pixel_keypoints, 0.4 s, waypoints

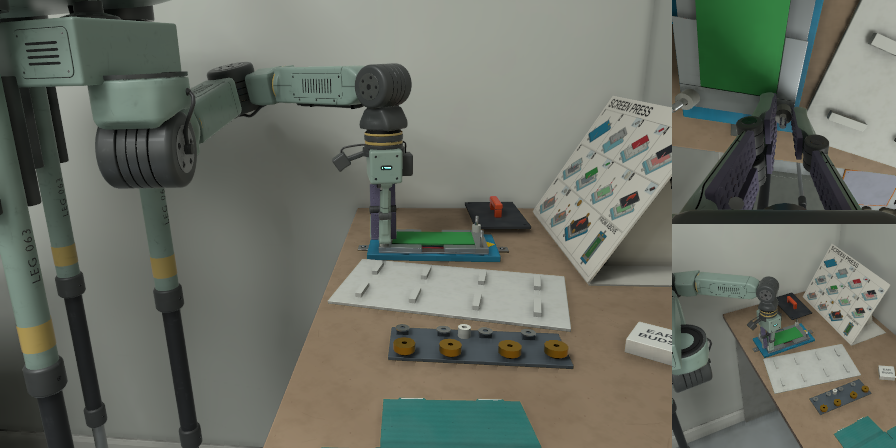R 83 13 945, 3 96 29, 2 29 -96, 13. Base. Camera 339, -4 -96 -29

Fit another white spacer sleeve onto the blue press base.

R546409500546504505548516495 B500500500
